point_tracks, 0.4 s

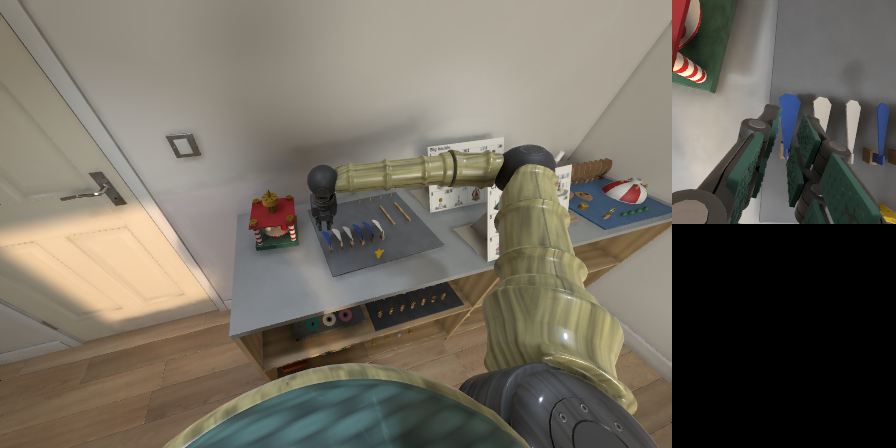R -44 -5 814, -4 49 87, 99 -9 9, 18. Base. Head -21 42. Camera 1488, 0 -74 -67
0: (322.6, 202.9, 0.709)
1: (317.7, 222.0, 0.812)
2: (328.2, 221.1, 0.815)
base: (0.000, 0.000, 0.000)
head: (-0.359, 0.741)

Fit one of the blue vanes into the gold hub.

0: (330.5, 216.2, 0.735)
1: (323.0, 233.5, 0.836)
2: (332.8, 231.2, 0.845)
